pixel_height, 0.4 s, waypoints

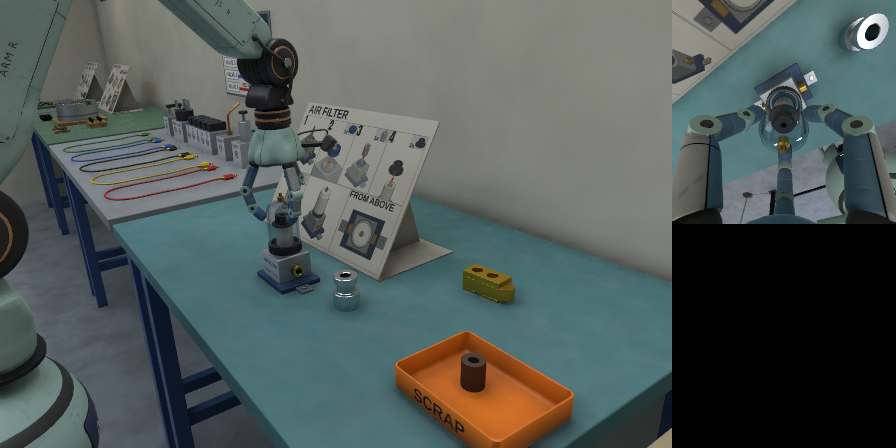R -113 305 894, 0 100 1, -45 0 -89, 53, tips 0 -35 146, 29 17 146, -29 19 146. Base. Camera 439, -2 35 94, 100 6 0

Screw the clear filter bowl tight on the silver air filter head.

R281210133500430500505t500499500i502501500m498501500 B500500500
